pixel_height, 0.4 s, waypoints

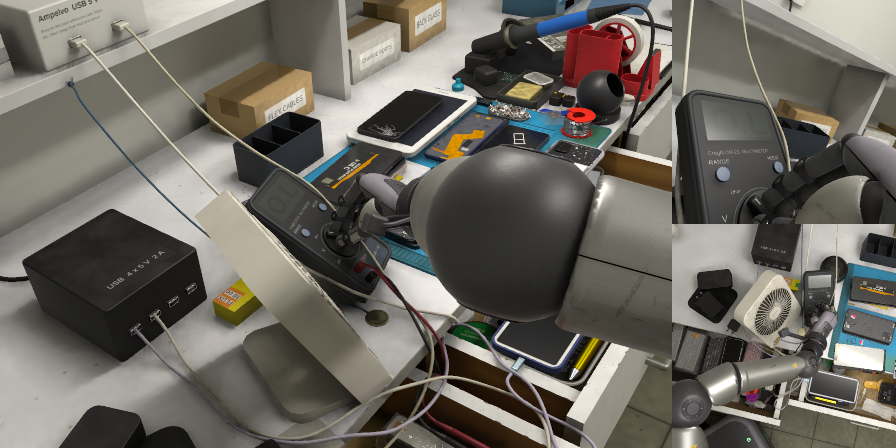R -27 472 661, -59 79 17, -18 -34 92, 7, tips 13 29 104, 17 49 106, 3 49 106, -10 49 102. Camera 547, -4 57 82, 100 7 0

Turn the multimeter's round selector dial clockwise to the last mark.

R368198124500500500534t500483500i500518499m500517500r500517500
